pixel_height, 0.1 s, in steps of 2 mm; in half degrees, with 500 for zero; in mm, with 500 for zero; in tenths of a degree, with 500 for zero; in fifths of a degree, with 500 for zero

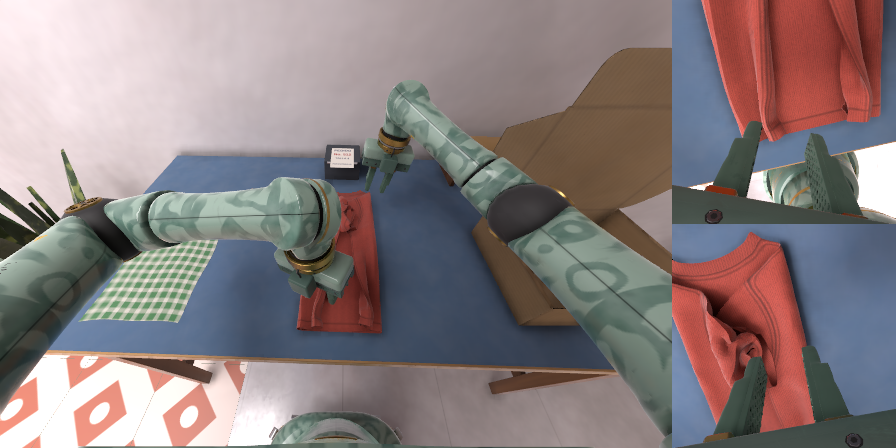R 105 385 471, -16 99 2, 99 16 -5, 30. L -26 391 178, 6 100 0, 89 -6 -46, 36. Base. Head 0 49. Camera 1294, 0 75 66, 100 0 0

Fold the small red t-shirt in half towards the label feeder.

R374186454 L318291450501516498500 B500500500
